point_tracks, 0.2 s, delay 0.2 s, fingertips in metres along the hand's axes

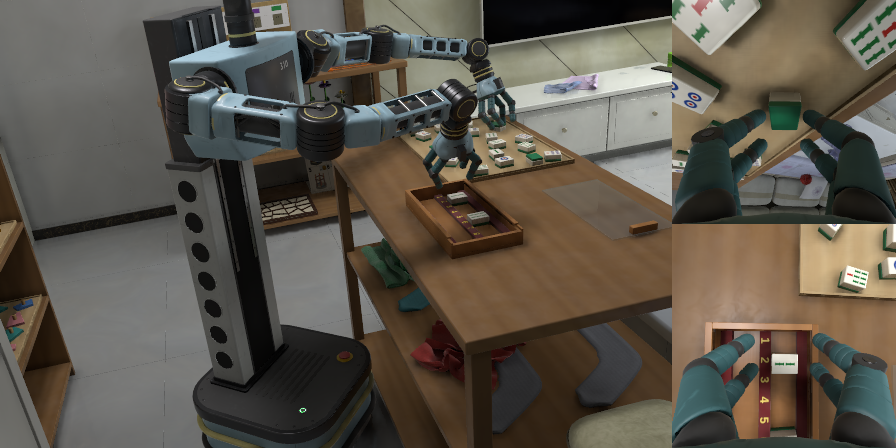R 266 -116 1531, 9 63 77, 95 -29 12, 60, tips 19 -38 131, 19 38 131, -19 38 131, -19 -38 131. L 492 -305 1972, 38 92 8, 75 -36 56, 37, tips 19 27 131, 19 -27 131, -19 -27 131, -19 27 131. Base. Camera 648, -11 -90 -42
0: (452.6, 134.9, 1.438)
1: (434.1, 177.7, 1.526)
2: (466.1, 168.1, 1.536)
3 thumb: (0.019, -0.038, 0.131)
4 index: (0.019, 0.038, 0.131)
5 middle: (-0.019, 0.038, 0.131)
6 ring: (-0.019, -0.038, 0.131)
10: (486.1, 82.6, 1.962)
11: (506.4, 117.9, 1.988)
12: (494.7, 123.1, 1.956)
13 thumb: (0.019, 0.027, 0.131)
14 index: (0.019, -0.027, 0.131)
15 middle: (-0.019, -0.027, 0.131)
16 ring: (-0.019, 0.027, 0.131)
base: (0.000, 0.000, 0.000)

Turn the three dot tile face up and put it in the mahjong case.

0: (452.5, 126.9, 1.428)
1: (436.3, 169.6, 1.518)
2: (464.2, 161.5, 1.525)
3 thumb: (0.019, -0.032, 0.131)
4 index: (0.019, 0.029, 0.131)
5 middle: (-0.019, 0.029, 0.131)
6 ring: (-0.019, -0.029, 0.131)
10: (486.2, 83.1, 1.962)
11: (505.7, 118.8, 1.986)
12: (495.8, 123.2, 1.958)
13 thumb: (0.019, 0.022, 0.131)
14 index: (0.019, -0.023, 0.131)
15 middle: (-0.019, -0.023, 0.131)
16 ring: (-0.019, 0.022, 0.131)
base: (0.000, 0.000, -0.001)
